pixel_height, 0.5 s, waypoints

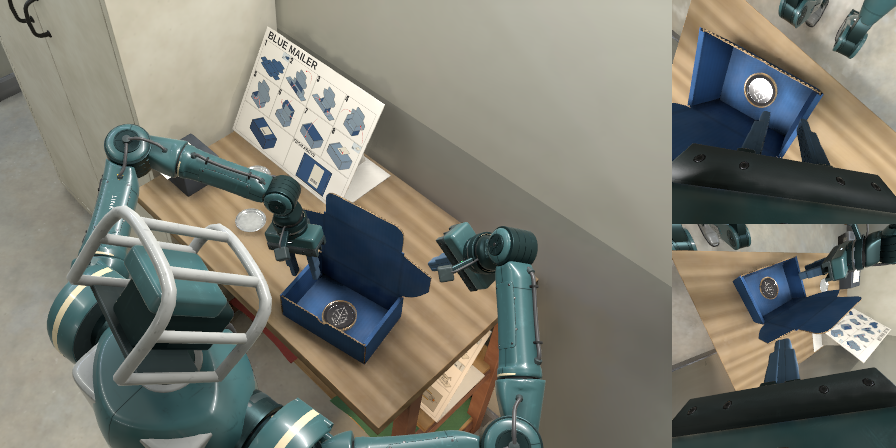R 184 1045 788, -45 78 44, -57 -63 53, 0. L -65 1212 895, 18 97 -14, -91 22 36, 39. Base. Camera 1340, 0 76 65, 100 0 0

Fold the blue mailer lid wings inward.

R436263294500500500501 L277248142476470485461 B500500500
